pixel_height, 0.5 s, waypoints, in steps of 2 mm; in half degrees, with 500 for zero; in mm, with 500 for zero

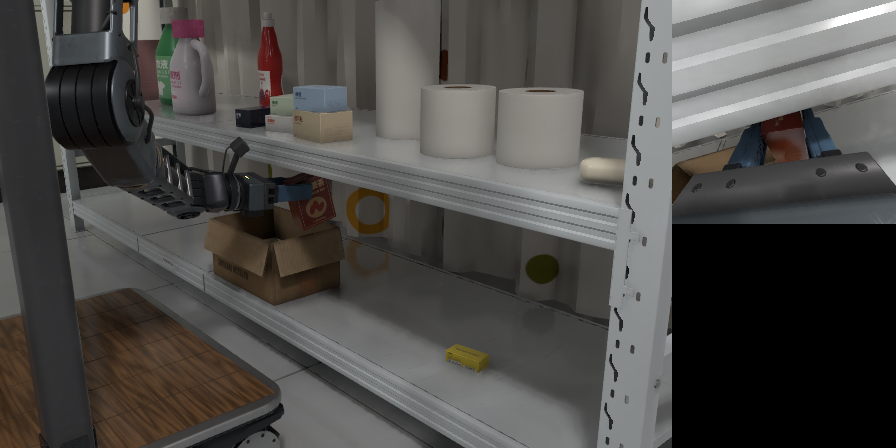R -77 285 1242, 86 8 51, 51 4 -86, 45. Camera 631, -1 28 96, 100 2 0

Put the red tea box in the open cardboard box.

R279184171498496504490
